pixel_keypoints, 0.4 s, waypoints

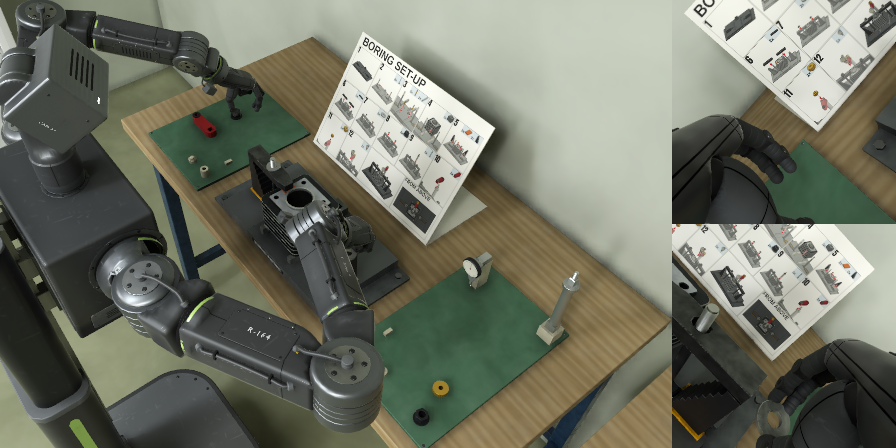R 25 52 1262, 2 62 78, 68 -58 45, 23, tips 12 20 104, 20 55 106, 5 55 105, -9 35 49, -18 35 44. L -210 -268 1581, 1 66 75, -90 33 -28, 36, tips 13 -15 104, 20 -64 106, 5 -64 105, -9 -34 55, -18 -33 50. Base. Camera 1162, 0 -65 -76

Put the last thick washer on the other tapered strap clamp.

R491408533488478534497465528t501508498i499495499m500498499r500500500l500500500 L392241562388306560408298558t500500500i500500500m500501500r500500499l500500500 B500500500
